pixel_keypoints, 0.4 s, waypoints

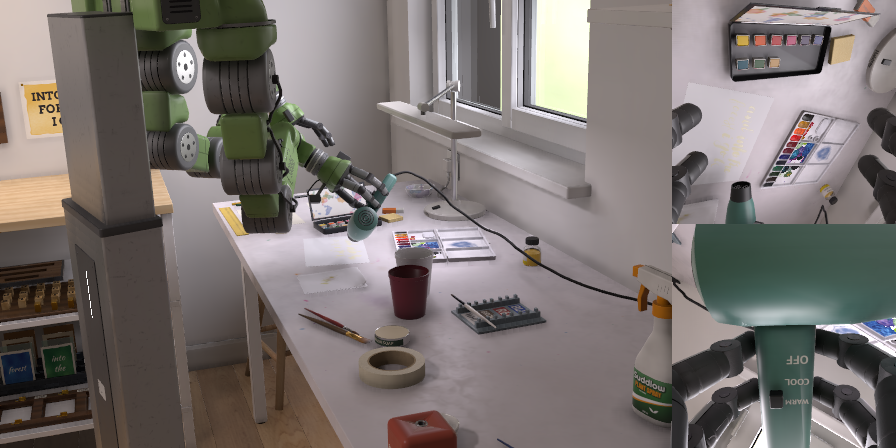R 95 -54 1988, 84 54 0, -16 26 95, 29, tips 18 -21 146, 18 24 146, -18 23 146, -18 -22 146. L -69 -179 2251, 55 81 21, 76 -59 27, 109, tips 19 63 147, 18 -62 147, -18 -63 146, -18 63 147. Base. Camera 649, -5 -96 -27

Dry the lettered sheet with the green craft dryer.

R496421500541460504538466497t500533483i500452471m500453472r500545473 L447339501492375501453418500t500500500i500500500m500500500r500500500 B500500500
